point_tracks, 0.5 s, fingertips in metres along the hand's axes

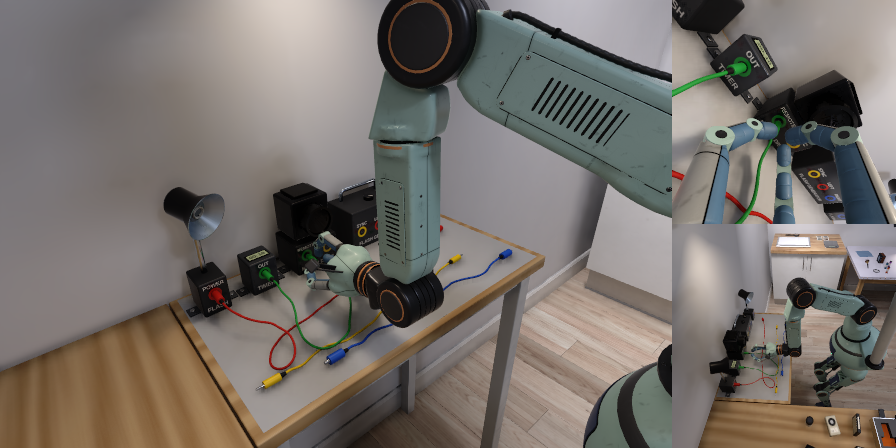R -35 65 800, -57 -16 80, 60 -75 28, 19, tips 0 -17 140, 9 5 135, -21 12 147. Base. Camera 494, -6 -89 -46
0: (354.6, 271.9, 0.704)
1: (311.3, 263.8, 0.795)
2: (323.4, 248.7, 0.806)
3 thumb: (0.000, -0.017, 0.140)
4 index: (0.009, 0.005, 0.135)
5 middle: (-0.021, 0.012, 0.147)
base: (0.000, 0.000, 0.000)

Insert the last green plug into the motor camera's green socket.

0: (357.0, 276.9, 0.713)
1: (312.5, 270.0, 0.803)
2: (327.1, 251.7, 0.816)
3 thumb: (0.000, -0.023, 0.147)
4 index: (0.021, 0.012, 0.146)
5 middle: (-0.016, 0.009, 0.147)
